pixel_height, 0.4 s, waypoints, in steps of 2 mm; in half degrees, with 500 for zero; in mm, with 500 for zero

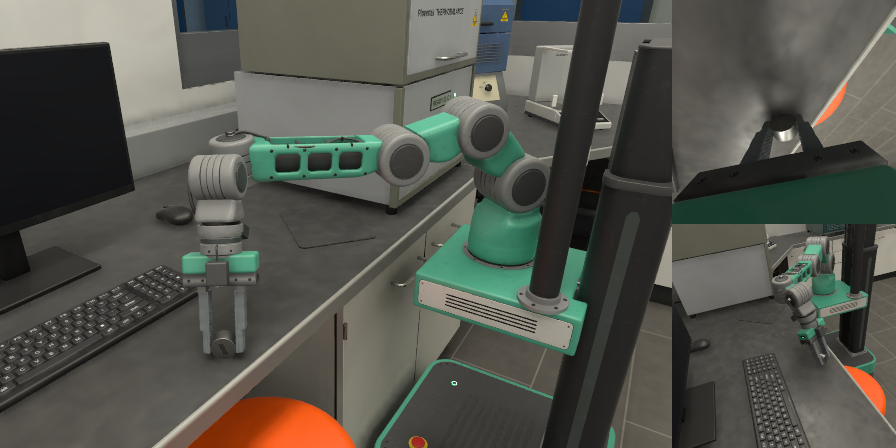R -177 494 640, 2 94 -34, 100 0 4, 39. Camera 1275, 0 41 91, 100 0 0

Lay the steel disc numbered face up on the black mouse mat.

R222323410500507500461
